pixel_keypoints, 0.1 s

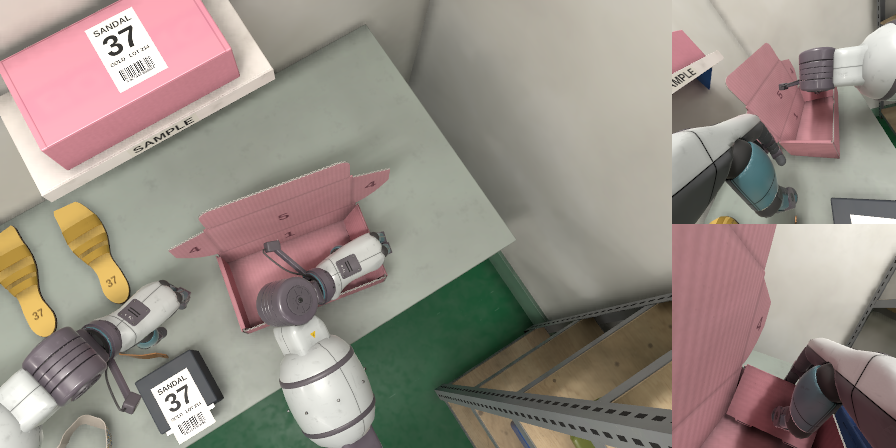R 67 44 1203, 26 -11 96, 87 -40 -28, 9, tips 22 34 153, 24 72 154, 9 55 85. L -294 166 1072, 0 24 97, -54 82 -20, 23, tips 21 -28 153, 22 -88 155, 9 -54 93. Base. Camera 1245, 0 -24 -97

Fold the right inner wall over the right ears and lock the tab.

R519545502528534501537528503t502520495i503480493m500500499 L314628501328651501341625500t500500500i500500500m500500500 B500500500
